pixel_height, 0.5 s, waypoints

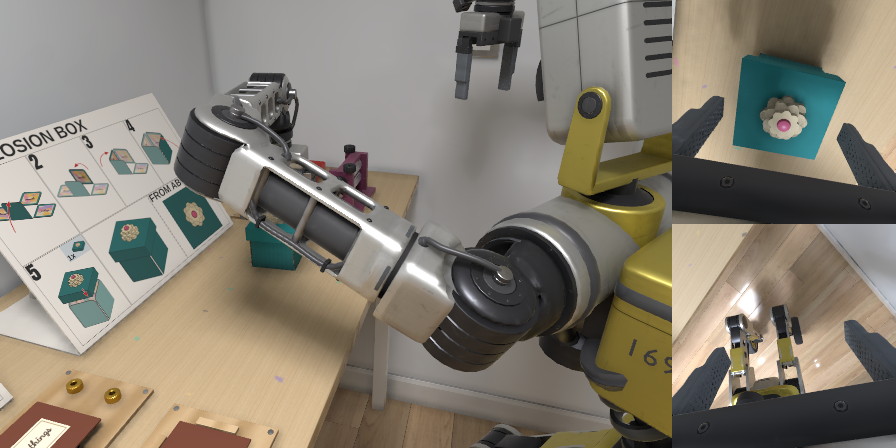R 257 170 874, 0 100 0, 78 0 62, 110. L -106 370 789, 0 100 0, 98 0 -18, 110. Base. Camera 462, 0 45 90, 100 0 0

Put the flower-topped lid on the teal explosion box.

R483086292 L284179168500499500500 B499500500
